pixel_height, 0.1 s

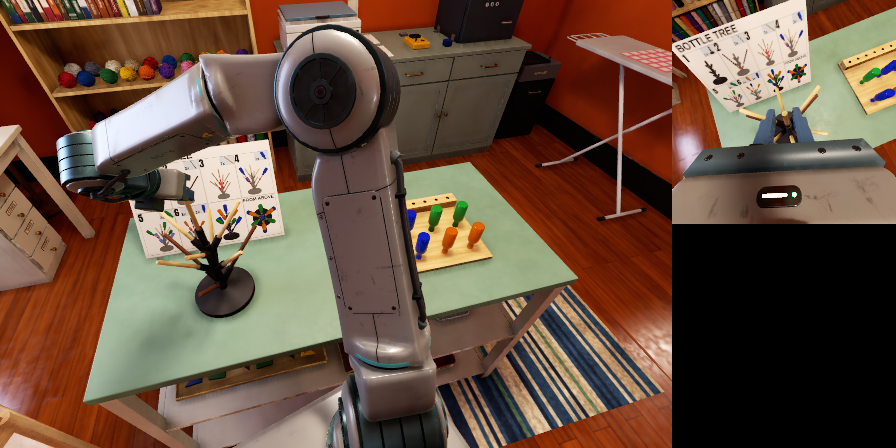R -312 425 503, 4 77 63, 100 0 -7, 24. Base. Head -28 46. Camera 788, 0 71 70, 100 0 0

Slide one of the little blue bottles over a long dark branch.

R184185386500502499532 B500500500
